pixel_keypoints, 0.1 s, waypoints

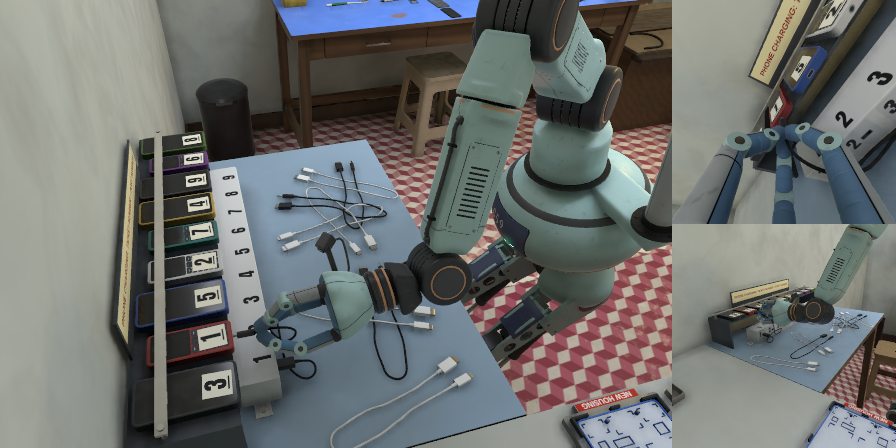R -97 141 683, -95 30 -7, 17 71 69, 0, tips 0 -5 145, 7 4 145, -7 4 145. Base. Camera 672, 0 -75 -66

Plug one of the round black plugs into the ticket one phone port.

R509614499422645494428664504t500517488i480491486m521492487 B500500500
